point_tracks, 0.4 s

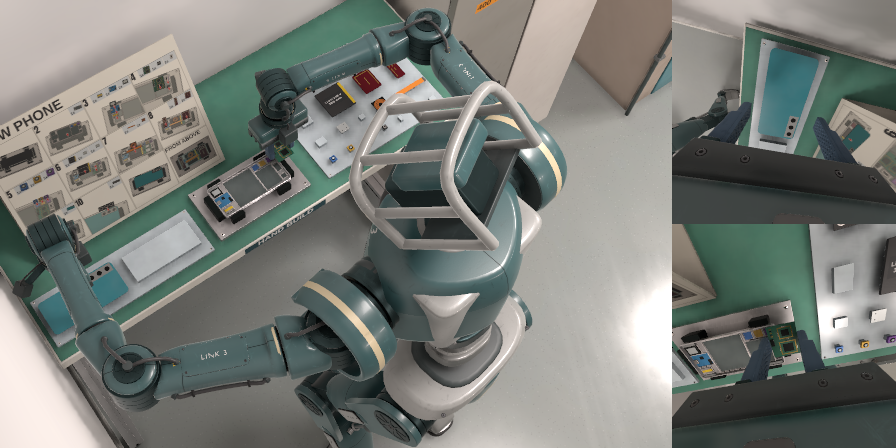R -114 -156 1928, -2 43 90, 81 -53 27, 37. L -482 113 1764, -4 44 90, -59 -73 34, 88. Base. Camera 1725, 4 -44 -90
0: (276.9, 114.2, 1.820)
1: (267.1, 153.1, 1.920)
2: (290.4, 138.9, 1.936)
10: (60.1, 257.3, 1.656)
11: (60.2, 262.2, 1.782)
12: (89.3, 306.0, 1.745)
base: (0.000, 0.000, 0.000)

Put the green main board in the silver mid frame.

0: (265.4, 139.9, 1.815)
1: (256.6, 177.5, 1.915)
2: (278.4, 164.1, 1.930)
